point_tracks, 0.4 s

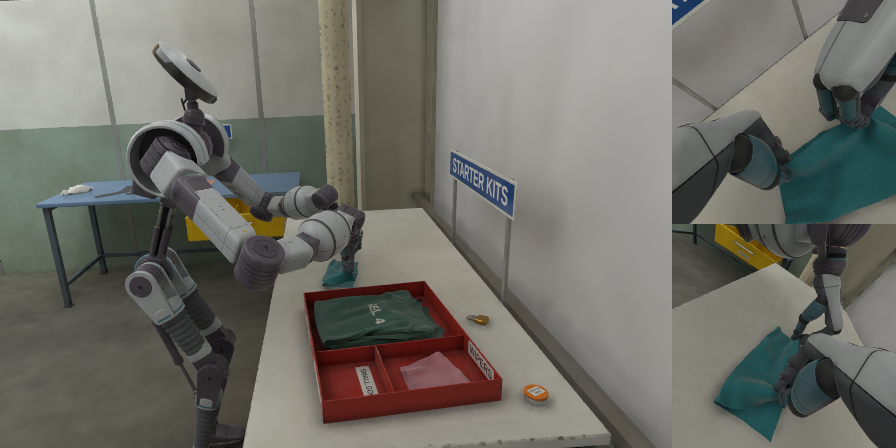R 43 167 1784, 4 97 25, 6 -25 97, 0, tips 20 56 150, 30 69 154, 6 69 154. L 49 123 1941, -9 95 30, -99 -11 6, 0, tips 21 -50 154, 31 -64 156, 5 -61 153. Base. Camera 1539, -4 -96 -29
0: (345.2, 236.9, 1.754)
1: (346.2, 268.5, 1.774)
2: (346.4, 266.7, 1.793)
3: (0.020, 0.056, 0.150)
4: (0.030, 0.069, 0.154)
5: (0.006, 0.069, 0.154)
10: (349.9, 225.2, 1.905)
11: (344.5, 252.8, 1.942)
12: (349.3, 253.4, 1.940)
13: (0.021, -0.050, 0.154)
14: (0.031, -0.064, 0.156)
15: (0.005, -0.061, 0.153)
base: (0.000, 0.000, 0.000)

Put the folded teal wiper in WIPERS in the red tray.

0: (345.5, 235.1, 1.770)
1: (345.9, 267.6, 1.766)
2: (346.3, 266.8, 1.786)
3: (0.024, 0.074, 0.142)
4: (0.030, 0.054, 0.147)
5: (0.006, 0.062, 0.150)
10: (350.8, 226.2, 1.898)
11: (345.3, 253.8, 1.935)
12: (350.2, 254.4, 1.933)
13: (0.025, -0.081, 0.140)
14: (0.028, -0.042, 0.146)
15: (0.007, -0.055, 0.150)
